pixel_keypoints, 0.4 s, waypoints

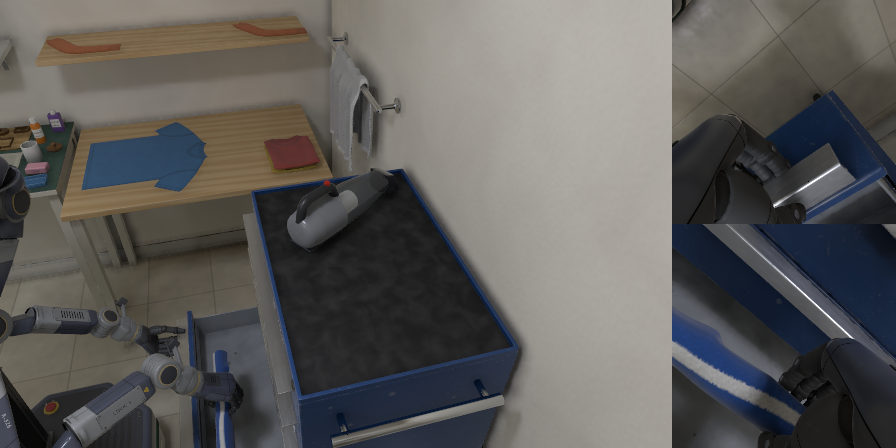R -288 453 1301, -1 77 64, 94 -21 26, 28, tips 16 22 125, 21 67 126, 4 65 126, -13 64 122, -27 61 109. L -485 351 1593, 96 -6 28, 13 -78 -61, 9, tips 15 -27 124, 20 -54 125, 5 -48 123, -13 -53 122, -27 -62 109. Base. Camera 1826, 0 -77 -64

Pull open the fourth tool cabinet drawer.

R391768573390807571403800567t499506499i500497500m500497499r500498500l500500500 L305671500346662502346668499t504465485i499521491m500505497r501505498l500503499 B500500500
